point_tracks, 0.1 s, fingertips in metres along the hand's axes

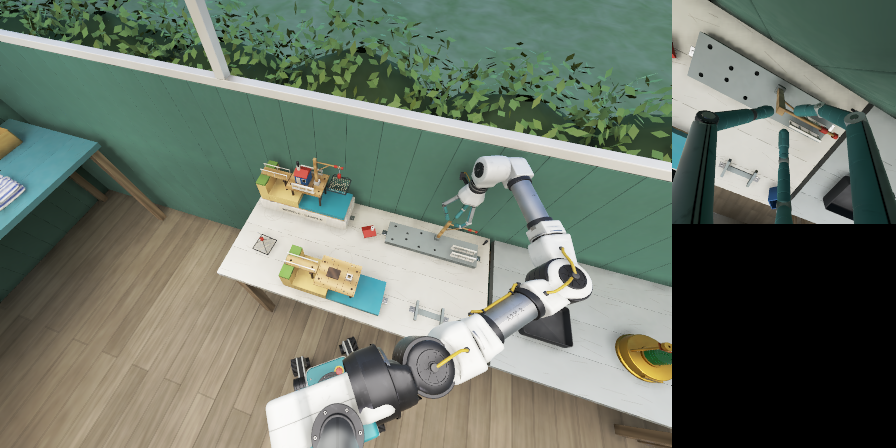R 468 -17 1057, 0 51 86, 95 28 -16, 31, tips 0 -22 199, 19 11 200, -19 11 199. Base. Camera 1101, -1 -51 -86
0: (465.6, 201.1, 0.953)
1: (446.3, 216.9, 1.061)
2: (459.5, 220.4, 1.052)
3 thumb: (0.000, -0.022, 0.199)
4 index: (0.019, 0.011, 0.200)
5 middle: (-0.019, 0.011, 0.199)
base: (0.000, 0.000, 0.000)

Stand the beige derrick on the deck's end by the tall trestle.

0: (465.6, 201.0, 0.955)
1: (446.5, 216.9, 1.062)
2: (459.7, 220.3, 1.054)
4 index: (0.020, 0.011, 0.199)
